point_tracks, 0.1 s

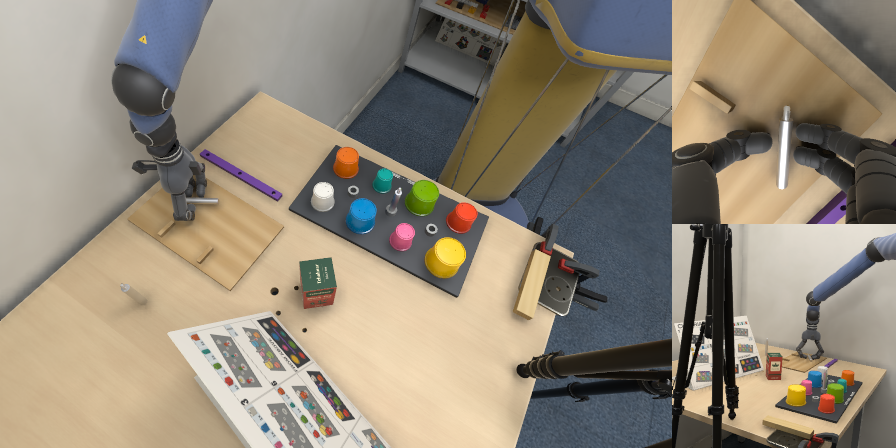R -355 -54 892, -6 49 87, -1 -87 49, 25, tips 0 -25 158, 15 23 160, -15 23 160. Base. Camera 783, 7 -49 -87
0: (177.4, 171.7, 0.788)
1: (191.2, 209.0, 0.881)
2: (194.6, 193.8, 0.903)
3: (0.000, -0.025, 0.158)
4: (0.015, 0.023, 0.160)
5: (-0.015, 0.023, 0.160)
base: (0.000, 0.000, 0.000)

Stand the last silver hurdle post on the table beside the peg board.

0: (177.3, 171.6, 0.788)
1: (191.2, 208.8, 0.881)
2: (194.5, 193.8, 0.903)
3: (0.000, -0.024, 0.158)
